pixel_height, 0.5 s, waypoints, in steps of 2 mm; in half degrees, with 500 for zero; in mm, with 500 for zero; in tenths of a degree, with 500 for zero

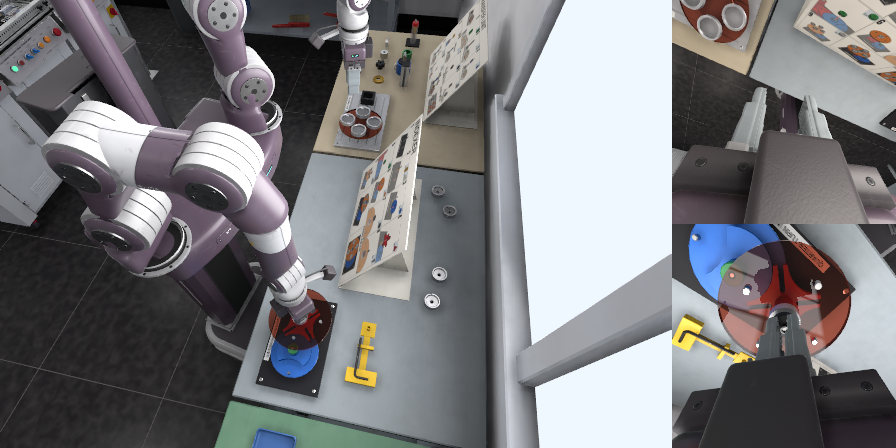R -114 832 297, 1 100 0, -61 0 79, 9. L 24 606 828, 0 100 0, 8 0 -100, 38. Base. Camera 1737, -3 84 55, 100 3 0

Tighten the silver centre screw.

R297312452500569500492 L352083565 B500500500
